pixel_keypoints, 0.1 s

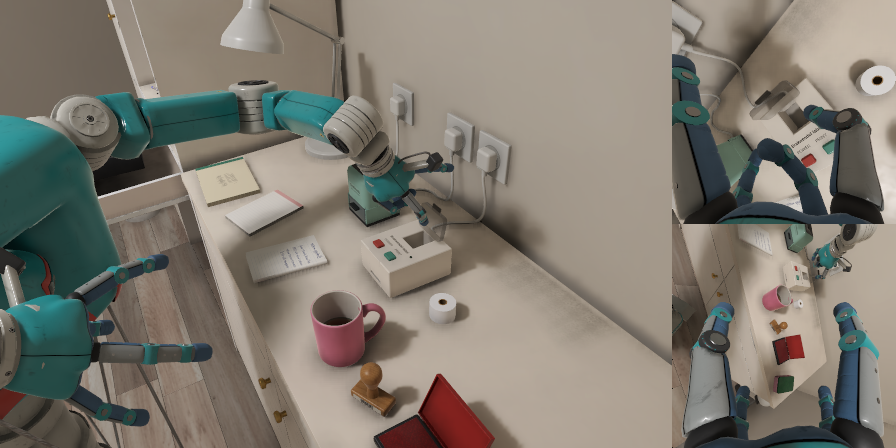R -178 109 489, 56 12 82, 82 4 -57, 126, tips 0 -73 123, 72 0 123, 0 72 123, -72 0 123. L 132 -25 914, 50 56 66, 44 49 -75, 68, tips 0 37 123, 98 0 107, 0 -45 126, 18 0 88. Camera 1406, -9 -81 -58

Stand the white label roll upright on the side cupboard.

L543414499586495501561462497t500500500i500500500m500504498r500500494
